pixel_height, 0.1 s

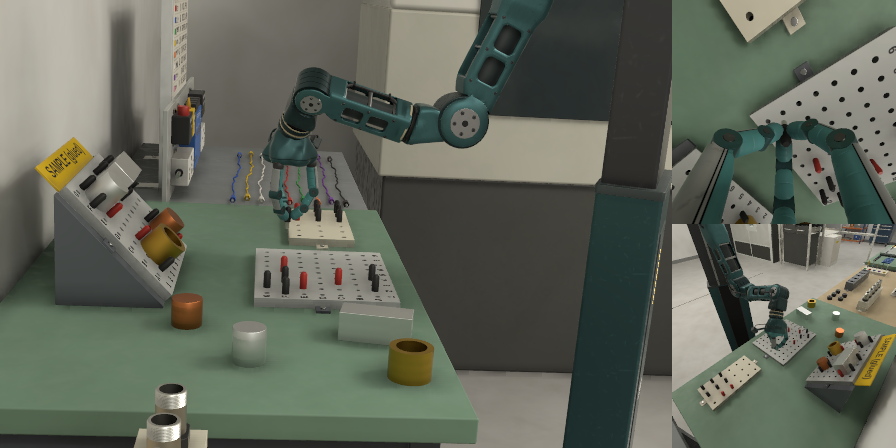R -66 405 1695, 0 100 1, 53 1 -85, 5, tips 0 -10 151, 11 6 151, -9 5 151. Base. Camera 499, 1 24 97, 100 -6 0

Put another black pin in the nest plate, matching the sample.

R276217094499499500508t500520488i475485481m525486481 B500500500
